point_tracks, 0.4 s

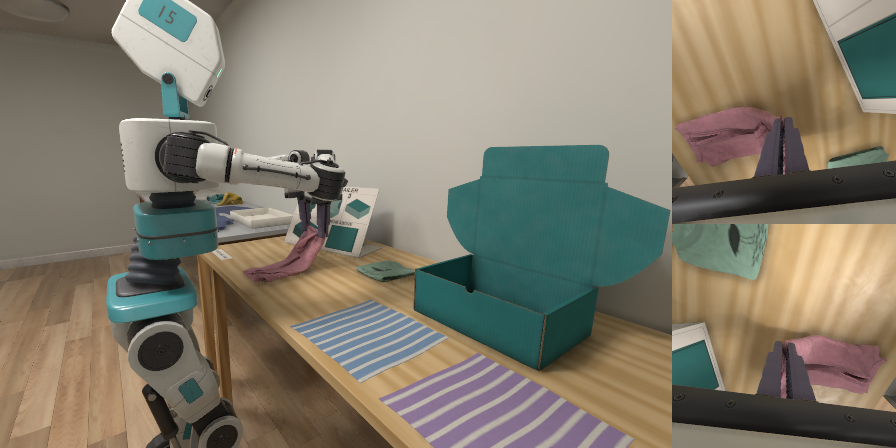R -45 34 1198, -3 95 30, -77 17 -61, 7. L -112 14 1297, 9 99 13, 88 -14 45, 4. Base. Camera 405, 0 -98 -20
0: (322.7, 199.3, 1.162)
1: (325.2, 232.0, 1.206)
2: (319.1, 233.5, 1.190)
10: (302.1, 195.1, 1.281)
11: (308.4, 226.2, 1.302)
12: (302.6, 227.1, 1.292)
base: (0.000, 0.000, 0.000)

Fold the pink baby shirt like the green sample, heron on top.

0: (321.6, 198.0, 1.160)
1: (324.6, 230.7, 1.204)
2: (318.5, 232.2, 1.188)
10: (301.2, 193.8, 1.278)
11: (307.3, 225.0, 1.299)
12: (302.5, 225.8, 1.290)
